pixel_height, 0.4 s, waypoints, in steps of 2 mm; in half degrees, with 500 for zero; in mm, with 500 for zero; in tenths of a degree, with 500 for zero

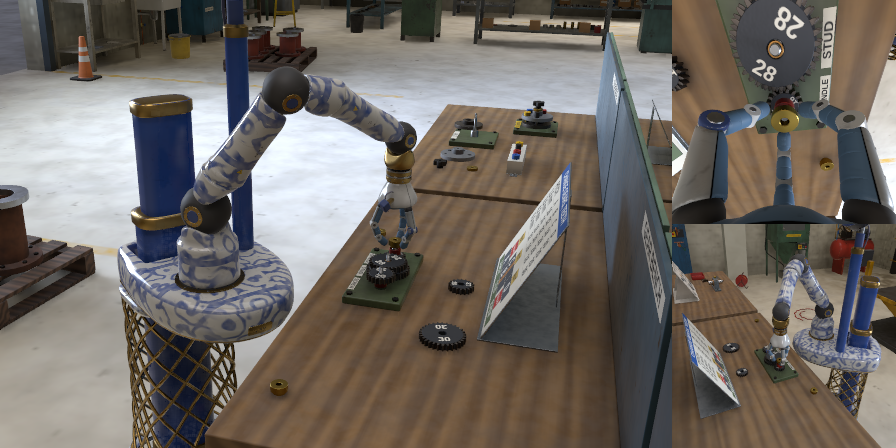R 151 710 1687, 0 100 -1, -59 1 81, 39, tips 0 -27 146, 23 14 146, -24 14 147. Base. Camera 1648, 0 37 93, 100 -1 0

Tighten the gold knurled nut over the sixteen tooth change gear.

R395239469501391501492t500504500i497498500m504498500 B500500500
